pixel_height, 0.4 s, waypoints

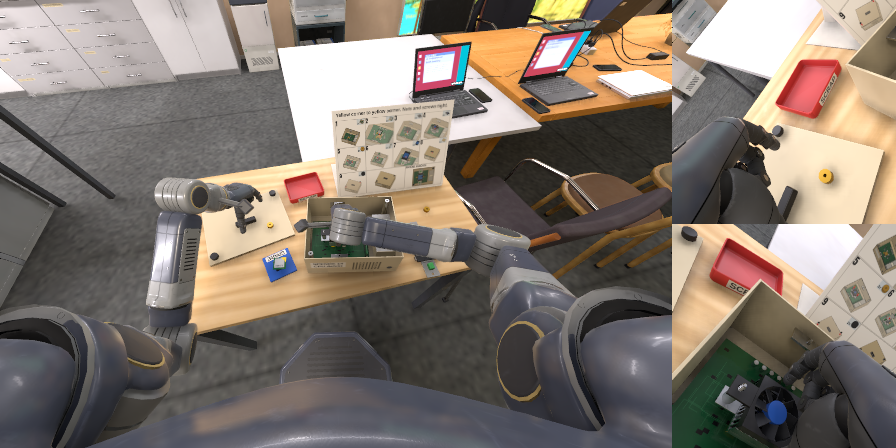R 7 595 356, 0 100 0, -2 0 100, 46, tips 15 5 124, 15 88 125, 6 44 74, -10 40 66, -21 39 59. L -247 538 381, 0 100 0, -24 0 -97, 69, tips 15 11 123, 15 -103 124, 6 -44 74, -10 -40 66, -21 -39 59. Base. Head -2 57. Camera 673, 0 84 54, 100 0 0

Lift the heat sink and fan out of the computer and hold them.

R337232062500500500499t500500500m500500500r500500500l501500499 L251212135500500500499t500500500i500500500m500500500r500500500l500500499 B500500500 E500500
